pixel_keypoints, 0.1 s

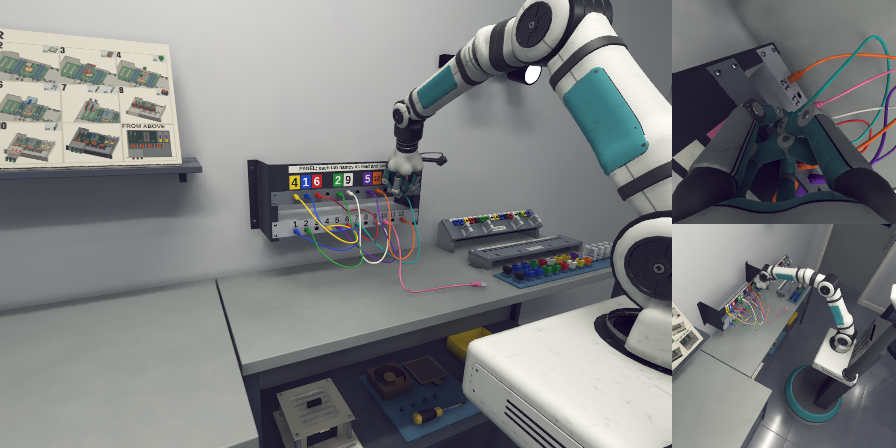R 202 -97 1062, 6 74 67, -92 30 -25, 7, tips 0 0 138, -14 5 115, 7 13 139, -6 20 142, 20 7 90. Base. Camera 1308, 2 -96 -27

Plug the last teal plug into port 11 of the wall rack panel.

R567398498566447500560449502t500520477i495502492m495489492r500490496l499499503 B500500500
